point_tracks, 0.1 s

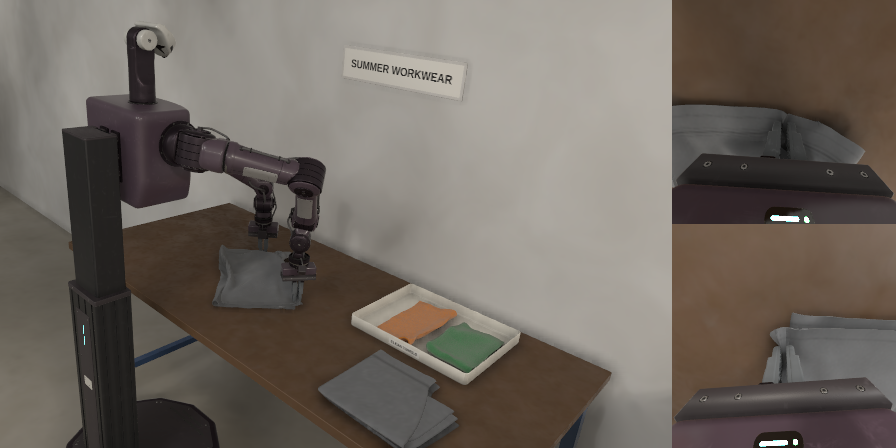R -131 245 1930, -8 93 37, -97 2 -26, 6. L -285 105 2254, -7 89 46, 100 7 3, 8. Base. Camera 1757, 8 -93 -36
0: (297.9, 263.9, 1.886)
1: (299.7, 296.1, 1.934)
2: (291.9, 296.5, 1.927)
10: (262.6, 222.7, 2.199)
11: (265.7, 250.2, 2.255)
12: (258.6, 249.7, 2.254)
base: (0.000, 0.000, 0.000)

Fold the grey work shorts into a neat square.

0: (297.4, 262.8, 1.884)
1: (299.2, 295.0, 1.931)
2: (291.3, 295.4, 1.924)
10: (262.1, 222.0, 2.198)
11: (265.0, 249.4, 2.254)
12: (258.3, 248.9, 2.253)
